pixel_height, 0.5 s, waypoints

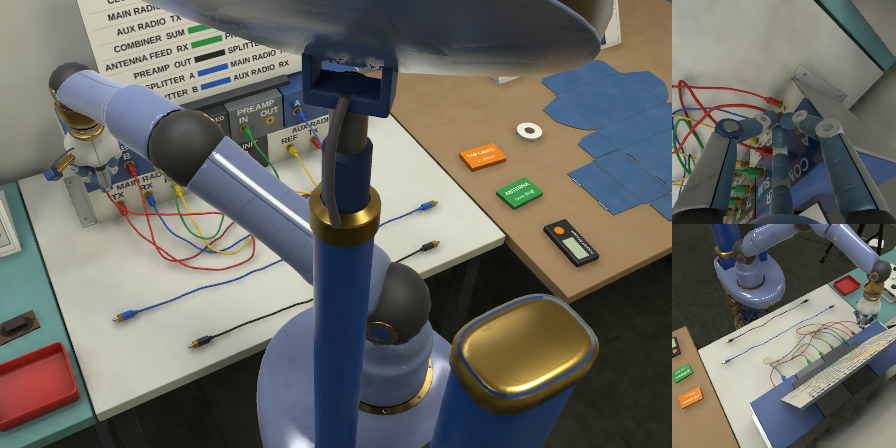R -422 886 936, -10 98 20, -47 -22 85, 6, tips 0 -16 147, 8 -1 143, -8 -1 143. Base. Camera 1024, 1 73 68, 100 -2 0

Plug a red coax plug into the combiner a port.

R099171149515500508495t500513494i490500496m509501496 B500500500
